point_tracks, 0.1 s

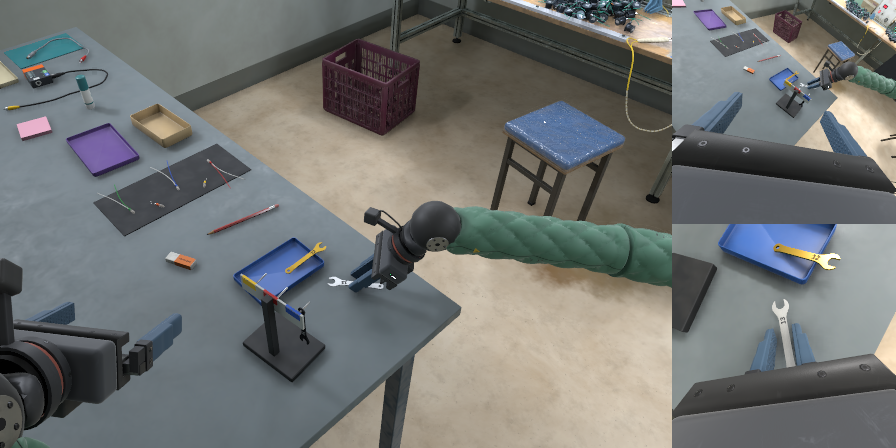R 41 109 1100, -63 50 59, 13 -68 72, 23. L -225 99 578, 17 -19 97, 99 8 -15, 110. Camera 851, 0 -73 -69
0: (398.9, 249.4, 1.029)
1: (355.0, 287.0, 1.085)
2: (357.3, 270.4, 1.116)
10: (37.1, 371.0, 0.462)
11: (175.7, 326.3, 0.568)
12: (58.9, 313.2, 0.588)

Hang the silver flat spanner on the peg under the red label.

0: (398.7, 250.5, 1.030)
1: (354.9, 287.9, 1.086)
2: (357.3, 271.4, 1.117)
10: (37.2, 371.0, 0.462)
11: (175.7, 326.4, 0.569)
12: (58.8, 313.2, 0.588)
